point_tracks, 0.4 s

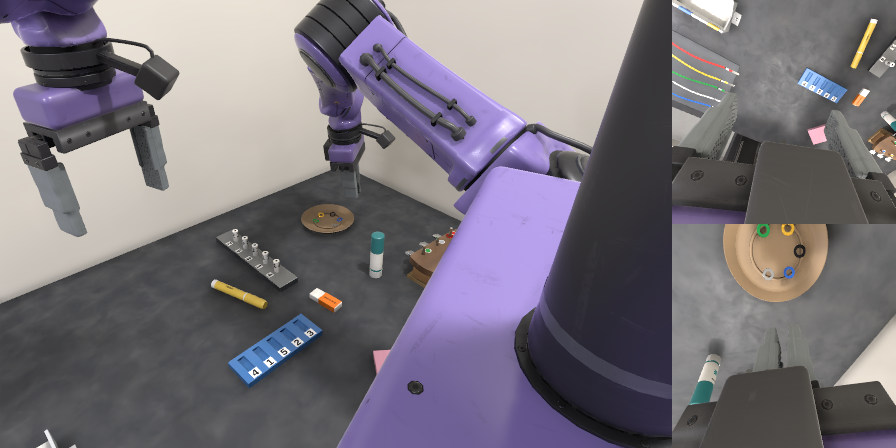R 35 -74 940, 12 79 60, 29 -61 74, 11. L -231 -28 456, 0 84 55, 48 -48 73, 94. Base. Camera 560, 0 -84 -55
0: (345.2, 138.7, 0.868)
1: (349.5, 193.0, 0.928)
2: (353.2, 185.1, 0.951)
10: (78.1, 80.8, 0.390)
11: (157.6, 174.9, 0.498)
12: (64.7, 222.9, 0.414)
base: (0.000, 0.000, 0.000)

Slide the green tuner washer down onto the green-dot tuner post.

0: (313.0, 149.4, 0.910)
1: (327.5, 200.2, 0.965)
2: (327.4, 192.9, 0.991)
10: (78.3, 80.8, 0.390)
11: (157.7, 175.0, 0.498)
12: (64.9, 223.0, 0.414)
